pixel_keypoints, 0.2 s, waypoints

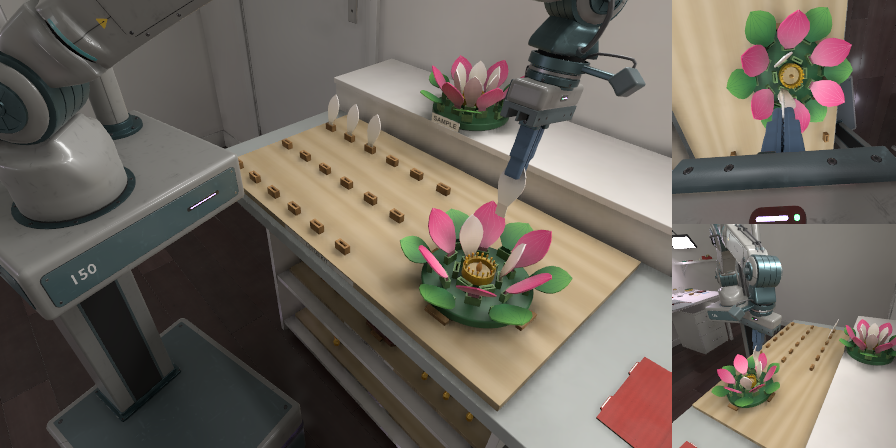R 253 -78 622, -15 85 50, -75 23 -62, 1. Base. Camera 549, -2 -77 -63

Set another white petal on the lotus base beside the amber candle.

R704341528678458528671463534 B499500500
